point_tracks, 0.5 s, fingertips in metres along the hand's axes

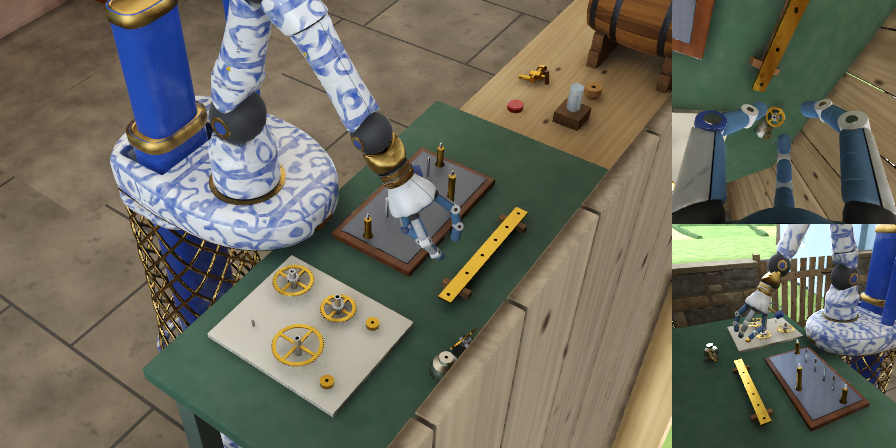R 192 37 1568, 52 78 34, 62 -7 -78, 45, tips 0 -31 146, 27 15 147, -26 16 147. Base. Camera 2094, -4 -71 -70
0: (407.3, 191.4, 1.527)
1: (426.8, 244.0, 1.594)
2: (452.1, 242.2, 1.543)
3 thumb: (0.000, -0.031, 0.146)
4 index: (0.027, 0.015, 0.147)
5 middle: (-0.026, 0.016, 0.147)
base: (0.000, 0.000, 0.000)

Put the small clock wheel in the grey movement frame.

0: (407.1, 191.0, 1.528)
1: (426.5, 243.7, 1.594)
2: (452.0, 241.8, 1.543)
5 middle: (-0.027, 0.016, 0.147)
base: (0.039, -0.017, 0.000)
